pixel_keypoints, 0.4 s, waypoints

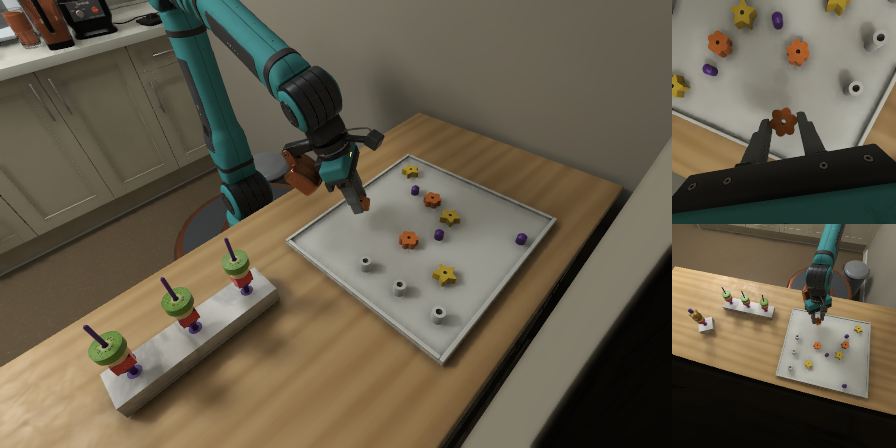R 46 -48 712, 39 70 60, -17 70 -70, 36. Camera 540, -6 -72 -70

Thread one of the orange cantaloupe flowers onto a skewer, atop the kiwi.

R470338357503417365495442366
